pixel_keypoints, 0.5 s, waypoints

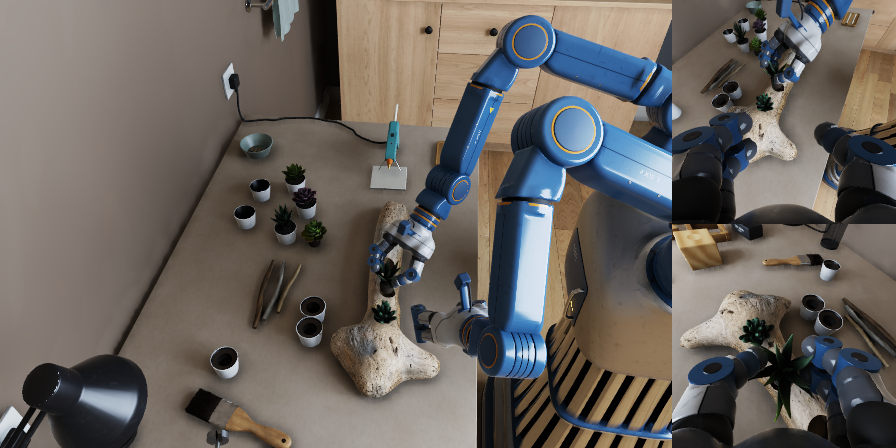R 113 98 1180, -55 83 4, -72 -50 47, 31, tips 0 -27 116, 15 26 117, -16 27 117. L 189 158 984, -24 -8 97, 95 -22 22, 56, tips 0 40 116, 16 -38 117, -15 -39 117. Camera 1027, -5 -72 -69

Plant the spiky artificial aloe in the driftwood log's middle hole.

R583512517559589521546575515t500503499i500500500m501496499 L639661500627624501585642500t500501500i499500500m500500500
